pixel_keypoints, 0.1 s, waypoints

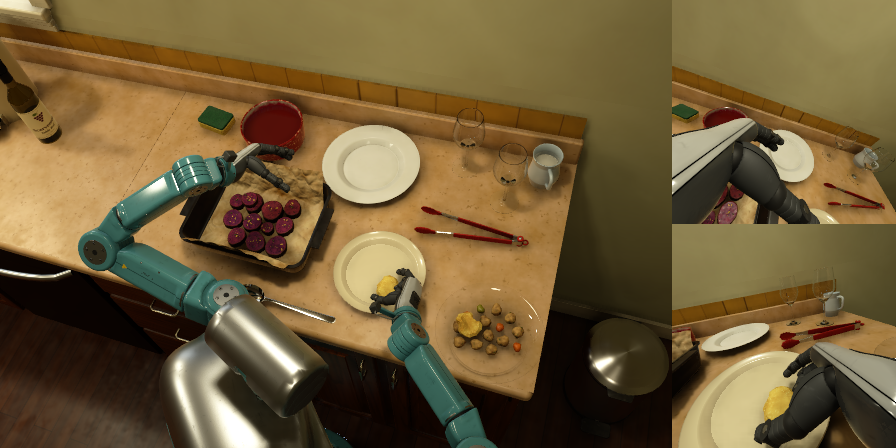R 126 146 1528, -47 -10 88, 70 -64 30, 50, tips 15 2 125, 15 91 126, 6 43 74. L -110 -120 1418, 90 32 30, -1 71 -70, 96, tips 15 12 123, 21 -106 124, 4 -106 125. Camera 1421, -12 -52 -84

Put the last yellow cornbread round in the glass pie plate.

R580605502540605501562573502t500500500i500500500m500500500 L400390500448444500452394500
